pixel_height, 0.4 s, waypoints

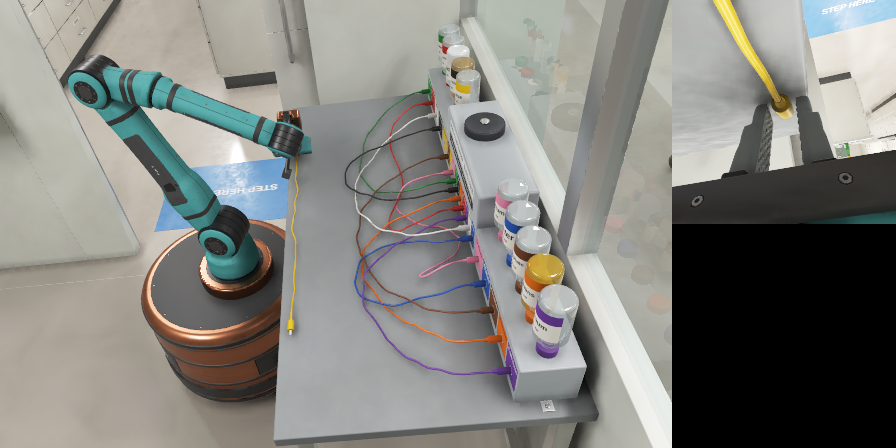R -242 1014 1449, -2 68 73, -100 0 -3, 22. Camera 1031, -8 68 73, 99 11 0

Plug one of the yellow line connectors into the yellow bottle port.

R295150017500500500478
